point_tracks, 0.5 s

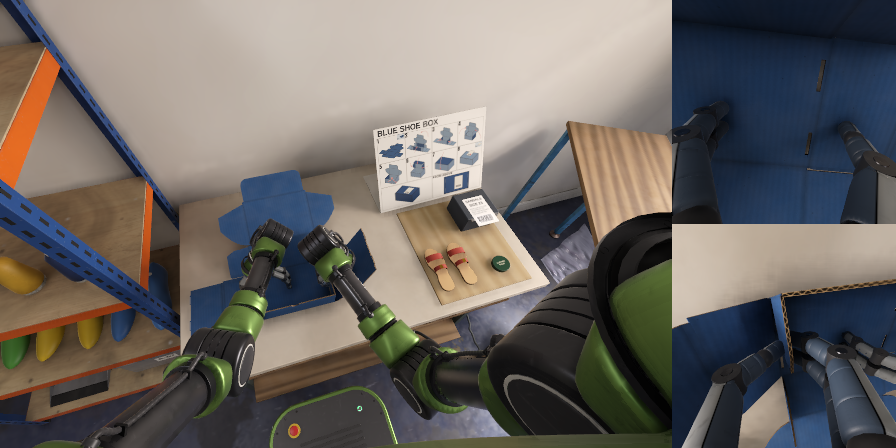R -16 165 922, -19 55 81, -95 10 -29, 0, tips 0 -6 144, 12 8 146, -12 9 147. L -215 198 965, 5 67 74, -96 23 -14, 122, tips 0 70 145, 12 -67 147, -12 -70 145. Base. Head -16 56. Camera 928, 0 -56 -83
0: (337.6, 260.3, 0.825)
1: (332.7, 277.9, 0.925)
2: (326.2, 279.0, 0.919)
3: (0.000, -0.006, 0.144)
4: (0.012, 0.008, 0.146)
5: (-0.012, 0.009, 0.147)
10: (256.5, 264.6, 0.877)
11: (243.0, 292.6, 0.956)
12: (288.3, 281.0, 0.975)
13: (0.000, 0.070, 0.145)
14: (0.012, -0.067, 0.147)
15: (-0.012, -0.070, 0.145)
base: (0.000, 0.000, 0.000)
head: (-0.281, 0.977)

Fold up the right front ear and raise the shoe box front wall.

0: (336.1, 257.3, 0.839)
1: (331.6, 275.8, 0.939)
2: (325.3, 276.8, 0.933)
3: (0.000, 0.004, 0.139)
4: (0.012, -0.002, 0.142)
5: (-0.012, -0.003, 0.141)
10: (257.5, 267.1, 0.883)
11: (243.8, 295.4, 0.959)
12: (288.1, 284.2, 0.980)
13: (0.000, 0.068, 0.145)
15: (-0.012, -0.067, 0.147)
head: (-0.279, 0.978)
